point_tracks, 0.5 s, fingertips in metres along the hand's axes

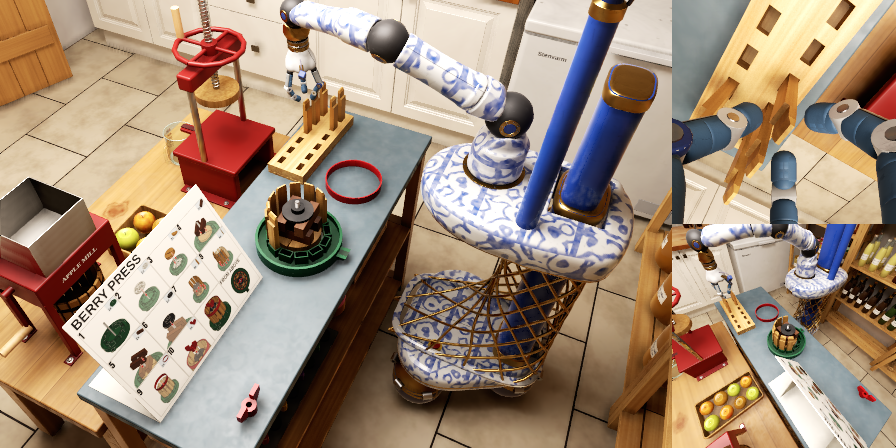R -91 -381 1668, 7 69 72, -91 -25 33, 32, tips 0 -24 147, 20 12 146, -21 12 147. Base. Camera 1164, 1 -67 -74
0: (299.0, 55.7, 1.581)
1: (311.8, 94.2, 1.660)
2: (295.9, 91.1, 1.677)
3 thumb: (0.000, -0.024, 0.147)
4 index: (0.020, 0.012, 0.146)
5 middle: (-0.021, 0.012, 0.147)
base: (0.000, 0.000, 0.000)

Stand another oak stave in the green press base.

0: (299.2, 55.6, 1.607)
1: (311.2, 93.9, 1.684)
2: (296.1, 90.3, 1.703)
3 thumb: (0.000, -0.023, 0.146)
